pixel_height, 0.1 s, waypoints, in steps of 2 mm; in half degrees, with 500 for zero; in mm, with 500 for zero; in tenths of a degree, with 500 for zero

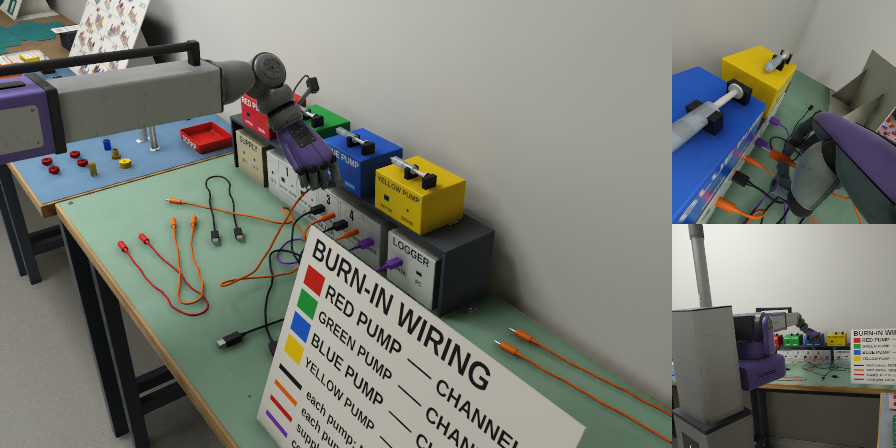R -24 571 1090, 16 97 17, 57 5 -82, 0, tips 18 37 104, 19 58 104, 7 32 72, -8 30 65, -17 31 58. Base. Camera 1530, 0 51 86, 100 1 0

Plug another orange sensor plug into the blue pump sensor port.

R324187479500500500500t501503498i501494496m500500500r500500498l501500501 B499500500
